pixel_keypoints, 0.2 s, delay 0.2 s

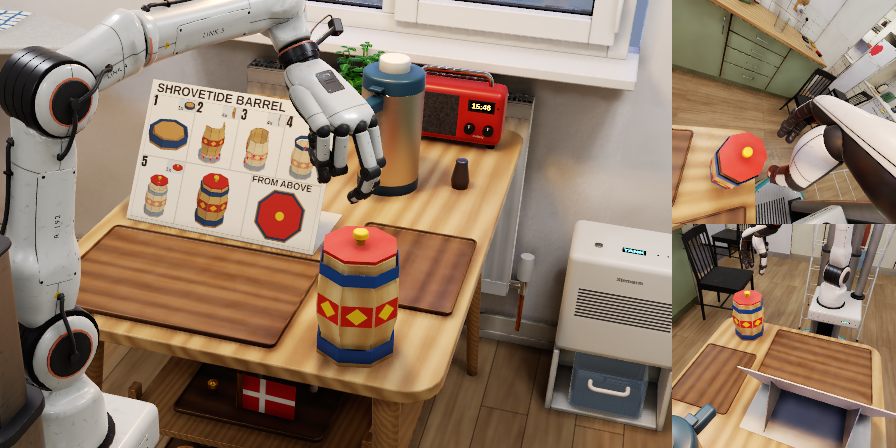R 9 -68 1604, -3 88 47, 69 36 -63, 58, tips 21 27 177, 34 106 178, 9 106 178, -14 57 94, -31 55 84. Base. Camera 1772, 4 -88 -47

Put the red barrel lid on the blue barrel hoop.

done
